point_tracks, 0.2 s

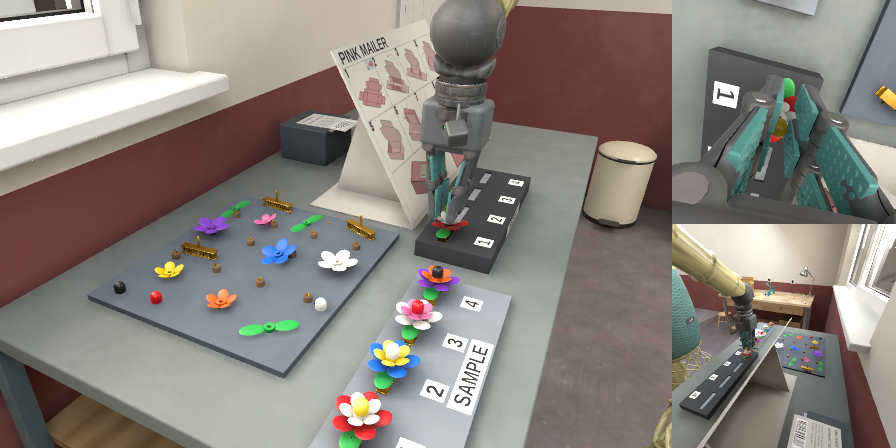R 157 -29 730, -1 88 47, -87 -24 43, 12. Base. Camera 404, 1 -88 -48
0: (455.9, 119.2, 0.673)
1: (457.2, 205.0, 0.723)
2: (435.2, 199.9, 0.737)
base: (0.000, 0.000, 0.000)

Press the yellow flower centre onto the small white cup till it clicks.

0: (456.5, 122.1, 0.676)
1: (453.6, 206.3, 0.728)
2: (439.7, 203.1, 0.737)
